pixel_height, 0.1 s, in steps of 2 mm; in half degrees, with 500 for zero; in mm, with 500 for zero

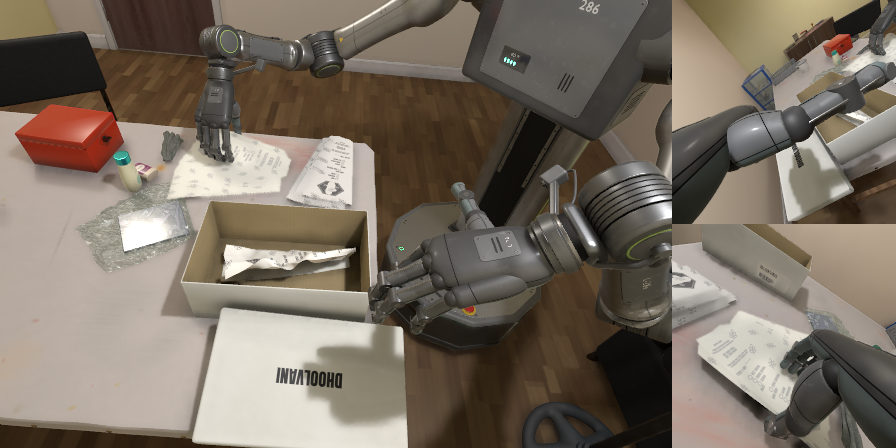R -229 619 823, 8 99 7, -15 8 -99, 76, tips 15 4 147, 25 97 150, 5 98 149, -14 98 145, -33 100 130. L 151 433 266, -17 99 0, 98 17 1, 83, tips 146 -24 50, 25 -124 148, 5 -125 149, -15 -125 145, -32 -83 130. Camera 1367, 5 74 67, 100 -7 0

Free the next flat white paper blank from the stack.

R231146373507502499499t500500500i500500500m500500500r500500500 L425299467500500500499i500500500m500500500r500500500l502500499
